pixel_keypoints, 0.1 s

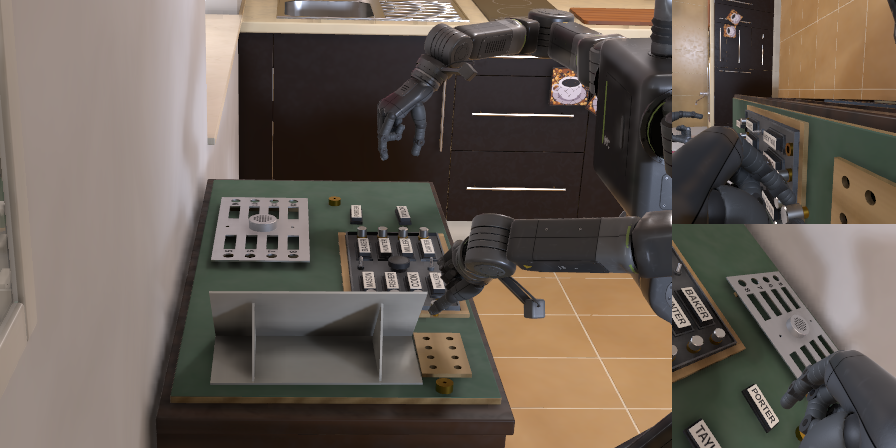R 123 -141 2161, -3 93 37, -89 14 -43, 35, tips 15 12 125, 15 81 126, 6 44 74, -10 40 66, -21 39 59. L 159 121 1690, -58 57 57, -50 30 -81, 4, tips 15 -32 124, 16 -58 126, 7 -44 68, -10 -40 60, -21 -40 54. Base. Camera 804, 3 -93 -37

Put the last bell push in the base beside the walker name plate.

R566300500t500499500i500500500m500500500r500500500l500500500 L656529533603595535609588532t501488496i502511495m500500499r500499498l500500499 B500500500
